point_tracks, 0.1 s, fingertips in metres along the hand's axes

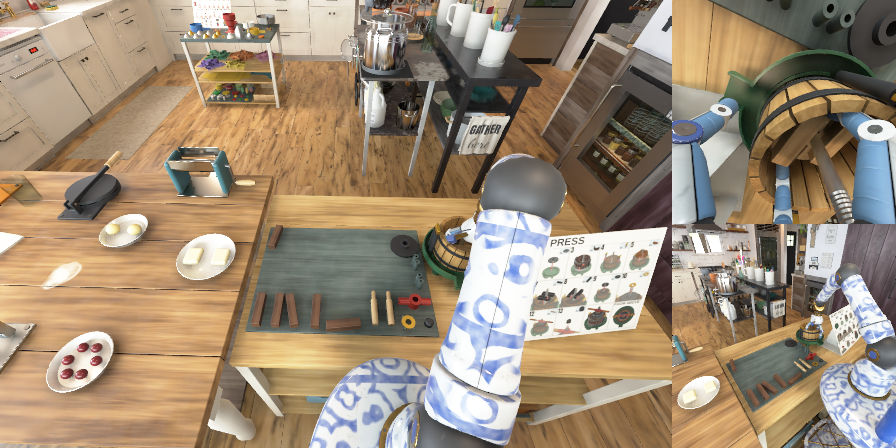R 391 89 862, 1 64 77, 18 -76 63, 100, tips 0 -65 147, 49 27 147, -48 25 146. Base. Camera 796, 0 -68 -74
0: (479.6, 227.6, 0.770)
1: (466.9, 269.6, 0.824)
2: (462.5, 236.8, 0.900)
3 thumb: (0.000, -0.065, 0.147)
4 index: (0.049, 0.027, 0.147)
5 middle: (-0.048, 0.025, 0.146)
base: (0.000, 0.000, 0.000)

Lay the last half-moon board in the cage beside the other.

0: (479.2, 228.3, 0.774)
1: (466.3, 268.1, 0.832)
2: (462.1, 239.6, 0.899)
4 index: (0.028, 0.024, 0.146)
5 middle: (-0.027, 0.023, 0.145)
